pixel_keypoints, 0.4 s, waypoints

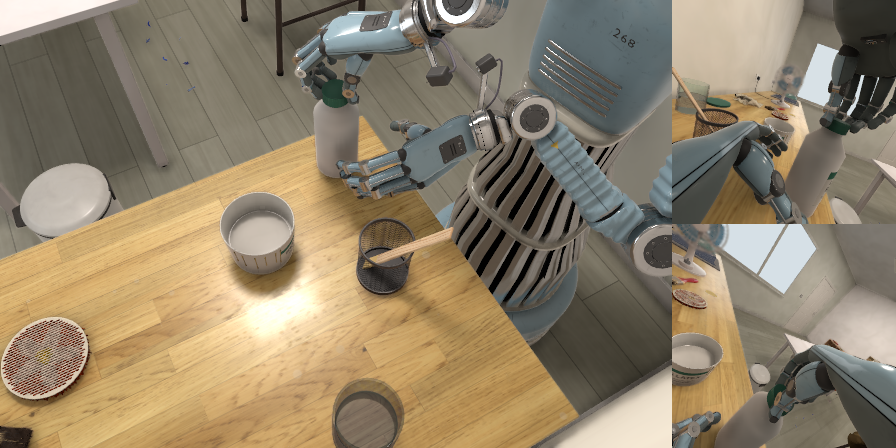R 1 -199 844, -1 52 86, -96 -25 14, 35, tips 19 64 128, 25 114 128, 6 116 128, -11 105 122, -28 109 106. L 59 -124 918, -62 -24 75, 69 -61 38, 108, tips 16 -27 126, 25 -151 127, 7 -152 127, -11 -152 122, -28 -154 105. Camera 806, 1 -52 -86

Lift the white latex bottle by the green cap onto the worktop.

R501168425513282436487273434t500523495i498481496m501487497r500499500l500500500 L632408532591344510545410510t500500500i500500500m500500500r500500500l500500500
